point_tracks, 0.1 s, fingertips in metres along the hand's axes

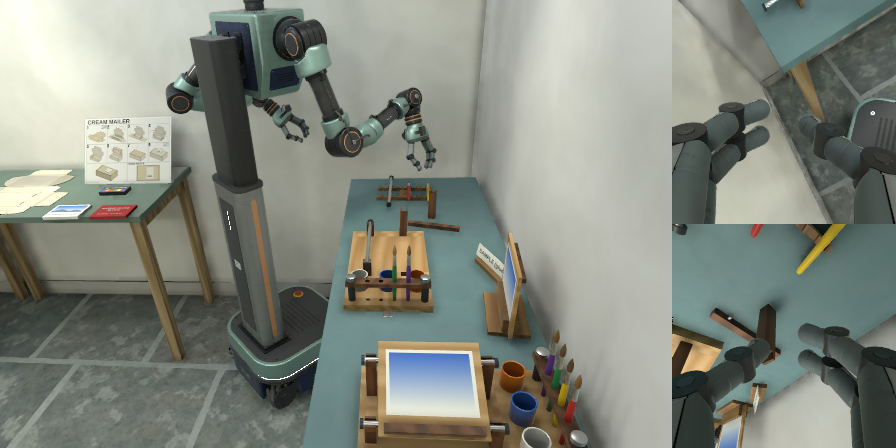R 312 -210 1600, 25 96 14, 86 -28 42, 21, tips 0 -20 145, 12 19 147, -12 19 147. L -142 -371 1894, 74 65 17, -51 70 -50, 22, tips 0 20 146, 12 -19 147, -12 -19 146. Base. Camera 767, -6 -88 -48
0: (415.0, 130.8, 1.583)
1: (418.0, 165.4, 1.591)
2: (427.1, 162.7, 1.609)
3 thumb: (0.000, -0.020, 0.145)
4 index: (0.012, 0.019, 0.147)
5 middle: (-0.012, 0.019, 0.147)
10: (279.9, 115.5, 1.874)
11: (298.7, 138.2, 1.884)
12: (304.2, 132.2, 1.905)
13 thumb: (0.000, 0.020, 0.146)
14 index: (0.012, -0.019, 0.147)
15 middle: (-0.012, -0.019, 0.146)
base: (0.000, 0.000, 0.000)

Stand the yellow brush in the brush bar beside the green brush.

0: (419.4, 129.9, 1.627)
1: (419.1, 163.7, 1.649)
2: (429.4, 161.4, 1.656)
4 index: (0.012, 0.018, 0.146)
10: (280.0, 115.5, 1.875)
11: (298.8, 138.2, 1.884)
12: (304.2, 132.3, 1.905)
